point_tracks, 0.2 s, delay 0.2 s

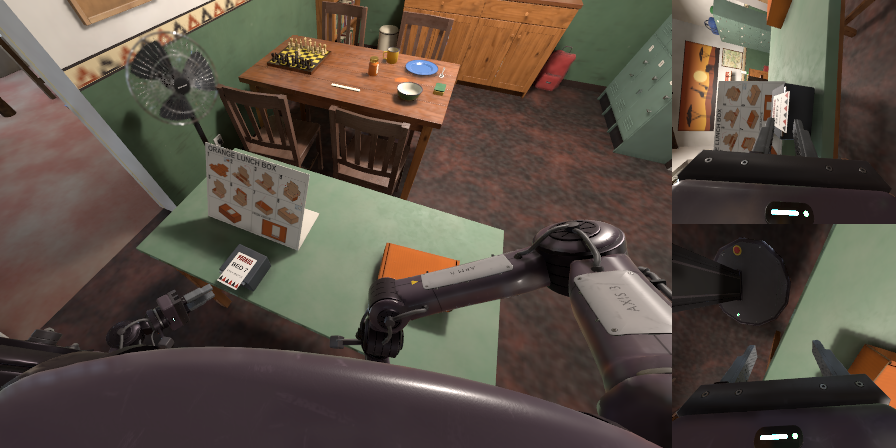R 88 331 651, 1 57 82, -9 -82 57, 80. L -390 209 770, 70 -38 60, -14 76 63, 26. Base. Camera 851, 0 -56 -83
0: (375.0, 343.0, 0.552)
1: (372.6, 373.5, 0.623)
2: (366.1, 330.6, 0.680)
10: (163.9, 314.8, 0.698)
11: (208.9, 295.6, 0.785)
12: (206.1, 286.7, 0.756)
base: (0.000, 0.000, 0.000)

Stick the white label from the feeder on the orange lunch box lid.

0: (375.0, 343.1, 0.552)
1: (372.6, 373.6, 0.623)
2: (366.1, 330.7, 0.679)
10: (175.9, 308.8, 0.717)
11: (218.5, 290.8, 0.804)
12: (216.1, 281.9, 0.775)
